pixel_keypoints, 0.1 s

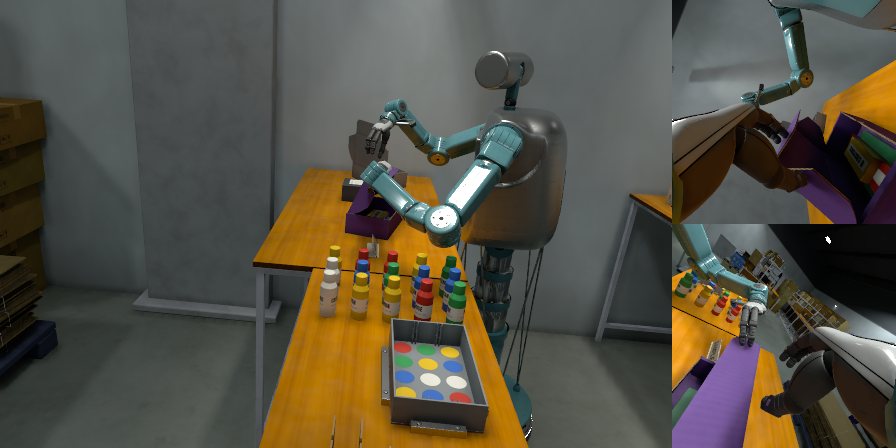R 147 -264 1866, -24 97 3, -49 -9 -87, 61, tips 15 9 124, 21 85 126, 4 84 126. L 138 -145 1751, -23 37 90, -51 74 -43, 60, tips 15 -9 125, 21 -83 126, 4 -85 125. Base. Camera 658, 6 -94 -34

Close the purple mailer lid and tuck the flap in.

R536353496533405499523397493t500500500i500500500m500500500 L549413502533449502543429500t502499500i500505499m500500500 B500500500
